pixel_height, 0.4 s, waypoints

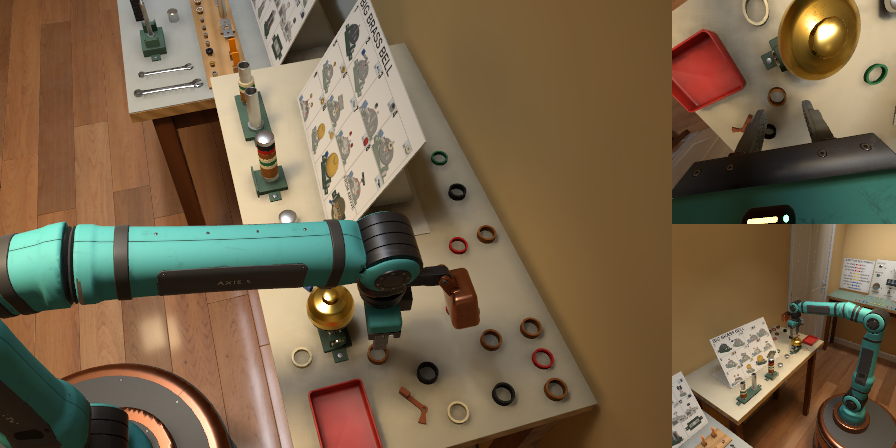R 65 874 427, 1 100 2, -8 -1 100, 50. Camera 959, 0 81 58, 100 0 0

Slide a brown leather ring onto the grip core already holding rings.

R379343051498500501500
